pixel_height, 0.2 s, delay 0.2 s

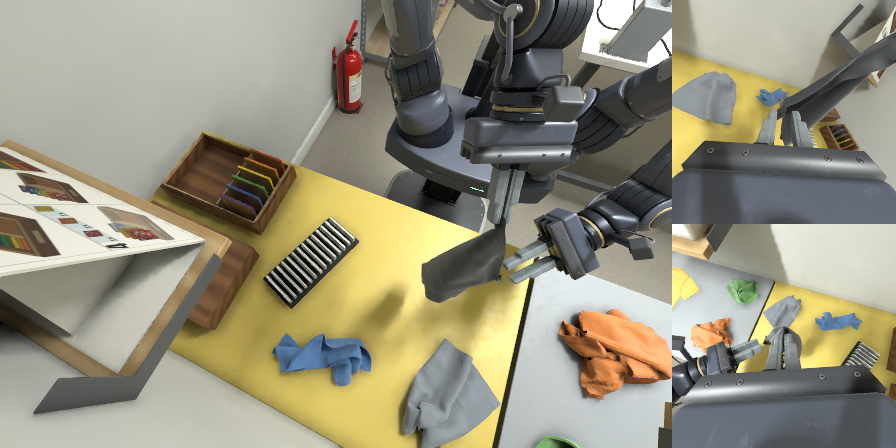R 203 386 190, -1 77 -64, -100 0 1, 2. L 292 551 158, -86 30 -40, -50 -55 67, 20. Base. Camera 801, -4 91 42, 100 4 0

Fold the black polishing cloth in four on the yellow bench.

R498212415500500500498 L501275242 B500500500
